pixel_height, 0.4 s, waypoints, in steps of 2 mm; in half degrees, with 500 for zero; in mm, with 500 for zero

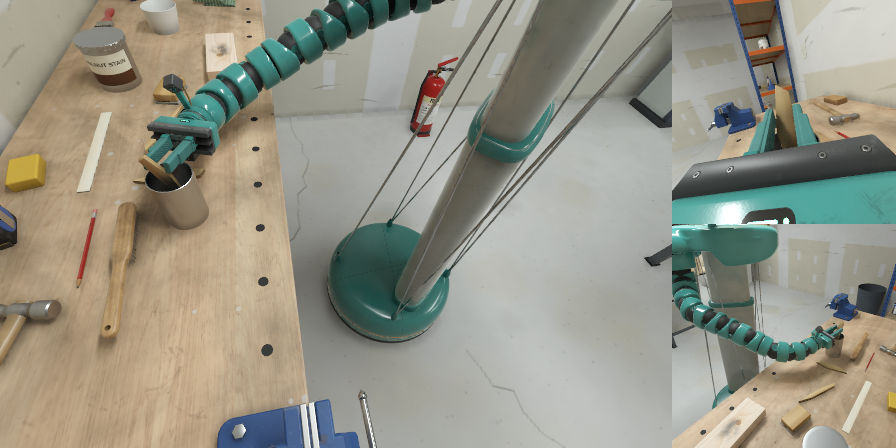R -272 381 394, -11 -18 -98, -99 0 11, 25. Camera 1406, 5 80 59, 100 -6 0

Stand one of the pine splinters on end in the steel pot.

R162167506500499500495
